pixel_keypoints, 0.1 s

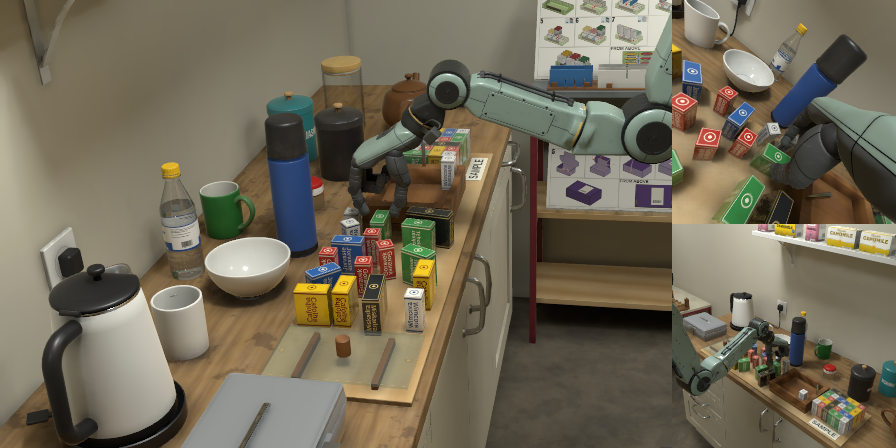R 79 -30 1663, 5 90 43, -96 -7 26, 20, tips 19 29 149, 20 84 150, 8 52 89, -14 49 80. Camera 776, -9 -90 -42

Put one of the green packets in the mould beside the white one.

R540391503552483503533480502t500503500i500496500m500500500r500500500
